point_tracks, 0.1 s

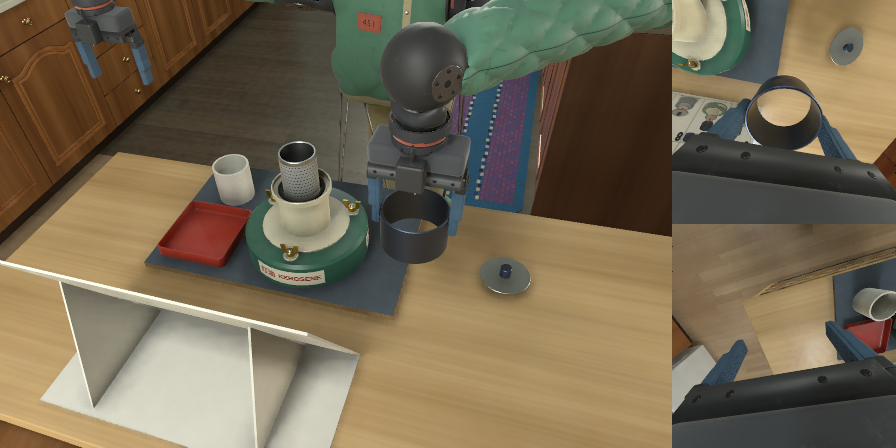R -411 -287 987, 6 73 68, 94 19 -29, 110. L 102 -9 672, 6 73 68, 94 19 -29, 89. Camera 663, -6 -73 -68
0: (95.8, 9.1, 0.905)
1: (92.1, 69.1, 1.005)
2: (148.0, 76.3, 0.968)
10: (418.1, 139.0, 0.590)
11: (456.0, 224.3, 0.657)
12: (373.4, 208.8, 0.688)

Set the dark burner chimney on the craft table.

0: (95.8, 8.9, 0.905)
1: (92.0, 69.0, 1.005)
2: (148.0, 76.2, 0.968)
10: (434.5, 177.2, 0.605)
11: (466.2, 256.2, 0.673)
12: (392.1, 241.3, 0.701)
